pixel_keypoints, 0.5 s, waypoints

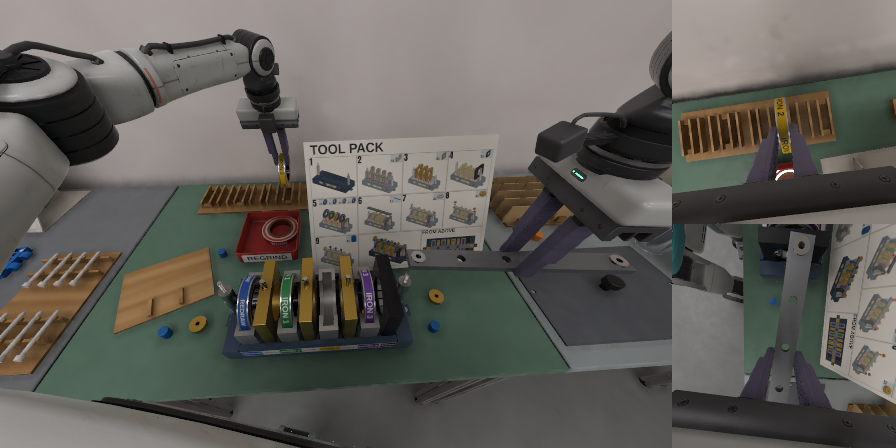R 283 53 348, 0 69 72, 3 -72 69, 32. L -153 -182 632, -1 49 87, 100 -4 3, 18. Base. Head 10 46. Camera 478, 0 -70 -72

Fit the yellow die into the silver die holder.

R743458489685557525678541461 L434344493448401495440401496 B486500536 E500500
